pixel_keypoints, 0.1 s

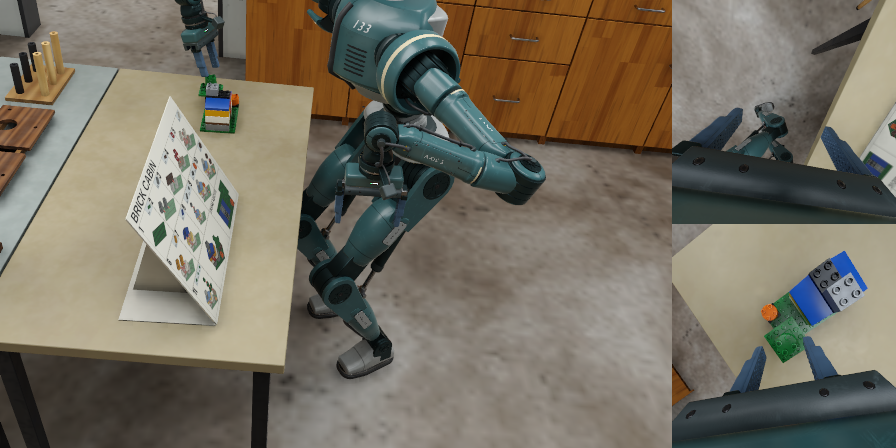R -355 -439 1900, 17 81 56, -35 58 -74, 53. L 65 -13 1387, -9 76 64, -100 -6 -6, 110. Base. Camera 1802, 10 -76 -64

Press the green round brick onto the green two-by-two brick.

R368186491385240496370258490 L538419500 B500500500
